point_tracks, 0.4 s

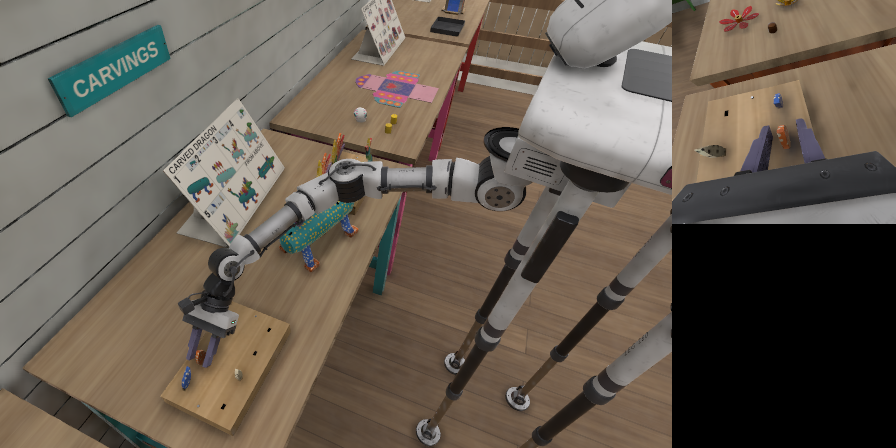R -312 305 900, -29 96 5, -92 -29 25, 34. Base. Camera 933, 2 -69 -72
0: (213.0, 306.8, 0.894)
1: (208.6, 361.0, 0.893)
2: (188.9, 352.1, 0.907)
base: (0.000, 0.000, 0.000)

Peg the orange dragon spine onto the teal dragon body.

0: (213.5, 307.1, 0.895)
1: (202.8, 358.4, 0.898)
2: (195.5, 355.1, 0.903)
